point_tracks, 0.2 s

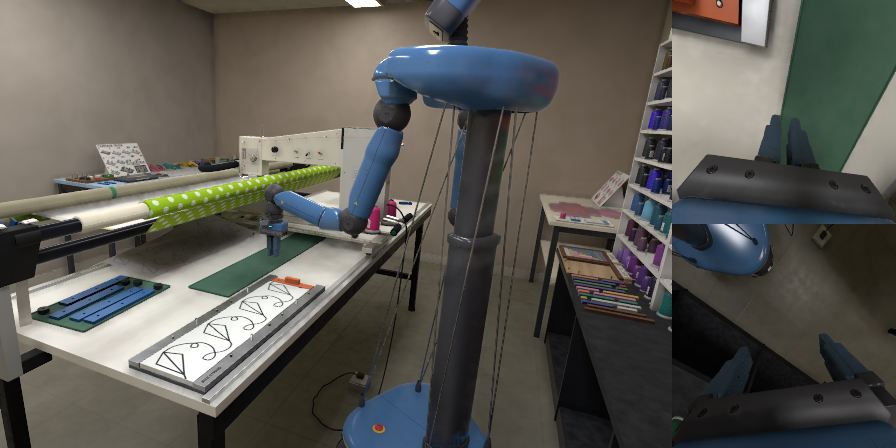R 642 54 1890, -5 97 25, -46 -25 85, 94. L -235 108 1547, -5 97 25, -92 -14 37, 14. Base. Camera 1422, 5 -97 -25
0: (478.3, 209.4, 1.860)
1: (484.2, 238.2, 1.842)
2: (465.5, 231.5, 1.939)
10: (273.0, 220.9, 1.517)
11: (268.7, 251.0, 1.553)
12: (276.5, 252.5, 1.541)
base: (0.000, 0.000, 0.000)

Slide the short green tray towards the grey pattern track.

0: (478.1, 209.1, 1.858)
1: (484.1, 238.0, 1.840)
2: (465.4, 231.3, 1.937)
10: (272.5, 221.2, 1.515)
11: (268.3, 251.4, 1.552)
12: (276.1, 252.9, 1.539)
base: (-0.006, 0.023, 0.013)
